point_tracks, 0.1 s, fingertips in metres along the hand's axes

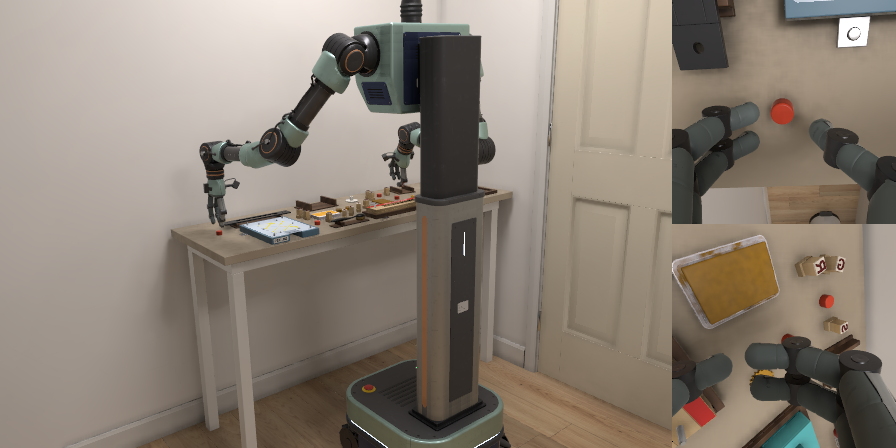R 232 -183 2353, -18 65 74, -30 -75 59, 12, tips 0 -43 132, 12 -14 124, -12 -14 124. L -398 -11 2013, 2 96 27, 50 22 -84, 35, tips 0 27 146, 12 -25 146, -12 -25 146. Base. Camera 539, -3 -97 -26
0: (401.4, 154.6, 2.264)
1: (395.0, 179.6, 2.343)
2: (392.1, 174.0, 2.362)
3 thumb: (0.000, -0.043, 0.132)
4 index: (0.012, -0.014, 0.124)
5 middle: (-0.012, -0.014, 0.124)
10: (215.2, 185.1, 1.981)
11: (220.6, 221.5, 1.990)
12: (215.2, 218.0, 2.036)
13 thumb: (0.000, 0.027, 0.146)
14 index: (0.012, -0.025, 0.146)
15 middle: (-0.012, -0.025, 0.146)
base: (0.000, 0.000, 0.000)

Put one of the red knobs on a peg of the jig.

0: (401.5, 154.6, 2.263)
1: (395.0, 179.6, 2.343)
2: (392.2, 174.0, 2.362)
5 middle: (-0.012, -0.015, 0.124)
10: (215.0, 189.2, 1.986)
11: (220.7, 225.5, 1.994)
12: (215.3, 222.1, 2.040)
13 thumb: (0.000, 0.027, 0.145)
14 index: (0.012, -0.026, 0.146)
15 middle: (-0.012, -0.026, 0.146)
